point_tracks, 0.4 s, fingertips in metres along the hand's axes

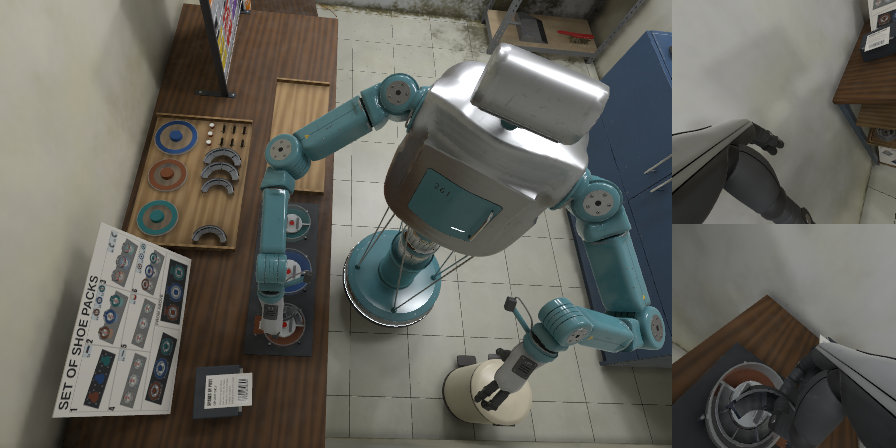R -157 261 1072, -5 30 95, -13 94 -30, 0, tips 17 36 106, 19 54 108, 7 45 63. L 343 335 883, -9 42 90, 51 -76 40, 96, tips 15 12 123, 21 -106 124, 4 -106 125. Base. Camera 1176, 9 -42 -90
0: (272.3, 316.9, 0.958)
1: (277.2, 316.4, 1.075)
2: (275.9, 324.0, 1.069)
3 thumb: (0.017, 0.036, 0.106)
4 index: (0.019, 0.054, 0.108)
5 middle: (0.007, 0.045, 0.063)
10: (517.3, 370.0, 0.775)
11: (499.0, 351.4, 0.907)
12: (480.2, 399.1, 0.860)
13 thumb: (0.015, 0.012, 0.123)
14 index: (0.021, -0.106, 0.124)
15 middle: (0.004, -0.106, 0.125)
base: (0.000, 0.000, 0.000)

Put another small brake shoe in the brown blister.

0: (282.9, 336.0, 0.947)
1: (284.1, 333.0, 1.065)
2: (285.0, 340.7, 1.059)
3 thumb: (0.019, 0.048, 0.100)
4 index: (0.022, 0.041, 0.100)
10: (517.5, 370.0, 0.775)
11: (499.1, 351.4, 0.907)
12: (480.3, 399.1, 0.860)
